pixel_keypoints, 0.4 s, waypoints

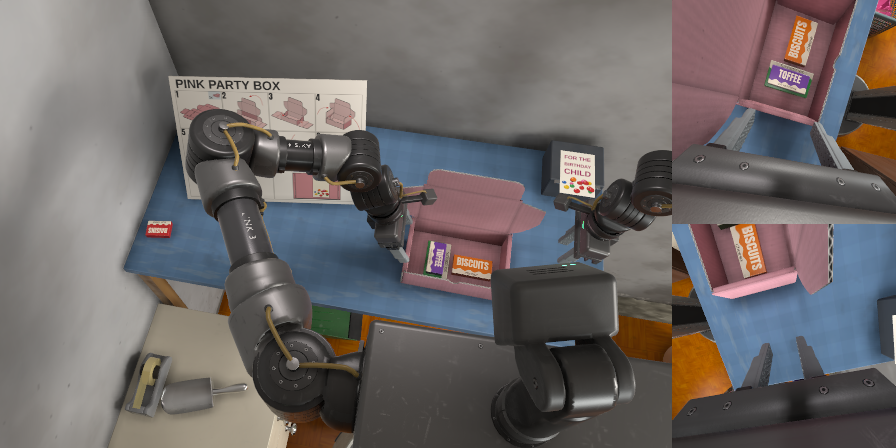R 468 53 1176, -18 41 89, 22 -87 44, 34. L 144 31 1207, 37 46 81, -14 89 -44, 78. Base. Camera 1194, -3 -46 -89

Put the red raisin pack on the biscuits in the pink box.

R761501500 L499489499527542510512487505 B500500500
